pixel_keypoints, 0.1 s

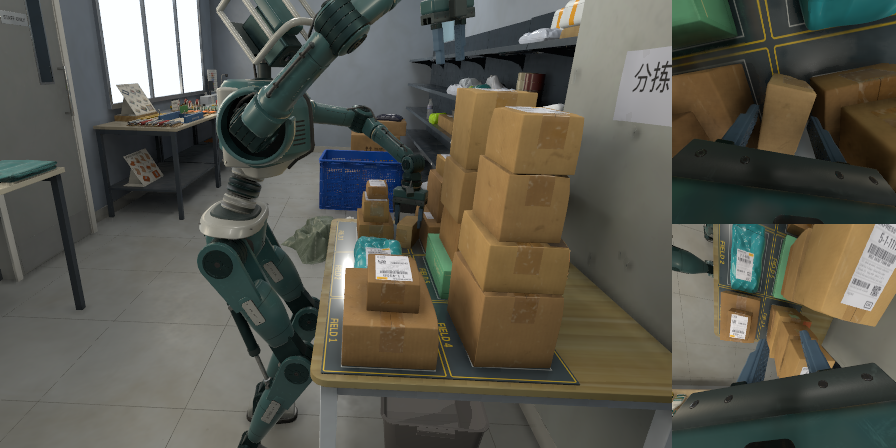R 256 -375 981, 15 92 36, 89 -29 34, 44. L 252 -4 1525, -3 94 34, -91 -16 39, 68. Base. Camera 1307, 3 -94 -34

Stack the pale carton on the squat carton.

L573449501 B500500500
